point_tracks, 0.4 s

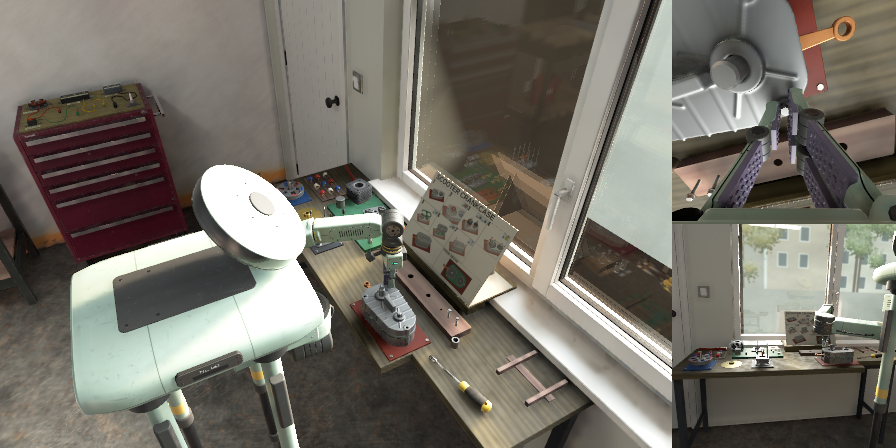R 184 195 1574, 4 80 60, -15 -59 79, 7. Base. Camera 1209, -4 -80 -60
0: (390.7, 253.8, 1.502)
1: (390.7, 283.5, 1.564)
2: (388.7, 278.0, 1.585)
base: (0.000, 0.000, 0.000)

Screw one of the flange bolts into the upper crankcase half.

0: (391.3, 254.1, 1.503)
1: (395.1, 282.9, 1.567)
2: (385.4, 279.1, 1.583)
